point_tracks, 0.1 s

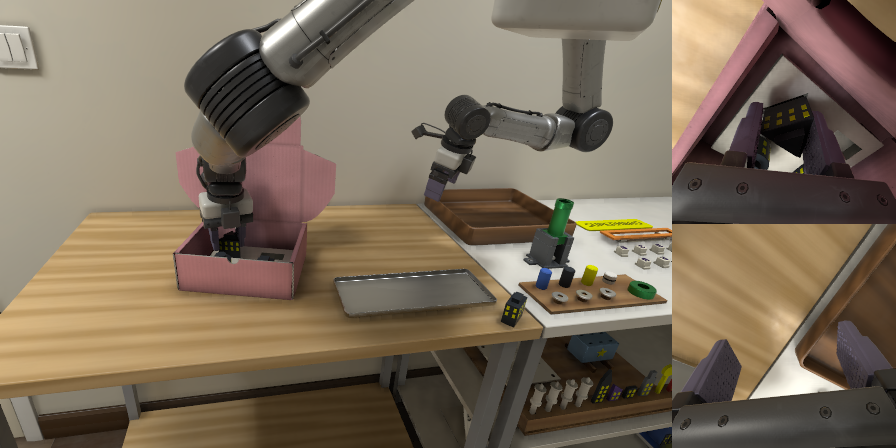R 252 -94 945, -14 76 63, 56 -47 69, 94. L -225 32 822, -12 84 53, 90 -14 41, 40. Base. Camera 1239, 5 -91 -41
0: (457.6, 138.6, 0.870)
1: (431.4, 193.6, 0.906)
2: (449.2, 174.5, 0.985)
10: (224.6, 186.9, 0.758)
11: (240.9, 236.1, 0.834)
12: (211.6, 240.5, 0.809)
base: (0.000, 0.000, 0.000)

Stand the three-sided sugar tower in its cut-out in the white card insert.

10: (224.9, 192.8, 0.763)
11: (239.7, 241.4, 0.838)
12: (213.5, 245.5, 0.816)
